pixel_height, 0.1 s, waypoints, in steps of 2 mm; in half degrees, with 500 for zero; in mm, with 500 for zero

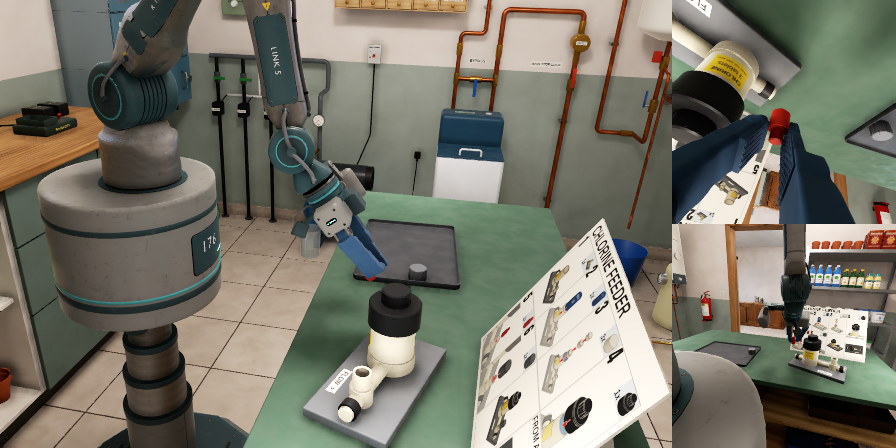R 82 441 838, 59 80 -7, 11 0 99, 17. Camera 1386, 1 40 92, 100 -3 0

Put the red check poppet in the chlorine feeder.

R366275478499502500491
